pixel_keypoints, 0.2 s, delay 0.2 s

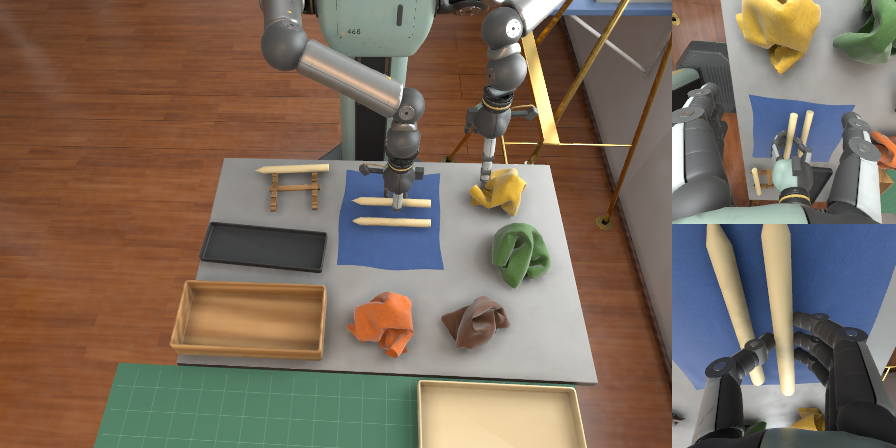R 155 -60 1285, 3 54 84, 7 -84 53, 16, tips 0 -17 144, 23 17 146, 0 17 146, -23 16 146. L 339 -170 1160, 4 55 83, -5 84 -55, 126, tips 0 76 145, 23 -74 147, 0 -74 147, -23 -74 147. Base. Camera 1870, -4 -54 -84

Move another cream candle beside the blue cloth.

R561428511557476514557464507t500509496i500495498m500495498r500495498 L654334500
